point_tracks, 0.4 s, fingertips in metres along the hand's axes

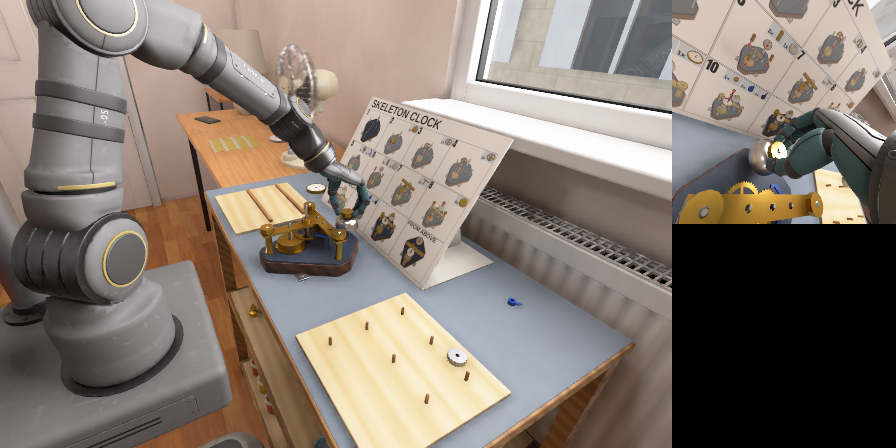R 23 -28 727, -1 87 50, 100 0 1, 21, tips 13 22 105, 20 55 105, 5 56 106. Base. Camera 428, 1 -87 -50
0: (347.4, 153.2, 0.668)
1: (336.2, 209.2, 0.727)
2: (355.8, 209.3, 0.728)
3 thumb: (0.013, 0.022, 0.105)
4 index: (0.020, 0.055, 0.105)
5 middle: (0.005, 0.056, 0.106)
base: (0.000, 0.000, 0.000)

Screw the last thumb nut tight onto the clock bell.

0: (347.3, 153.3, 0.668)
1: (340.5, 209.3, 0.728)
2: (351.2, 209.4, 0.728)
3 thumb: (0.014, 0.043, 0.098)
4 index: (0.018, 0.045, 0.103)
5 middle: (0.005, 0.045, 0.101)
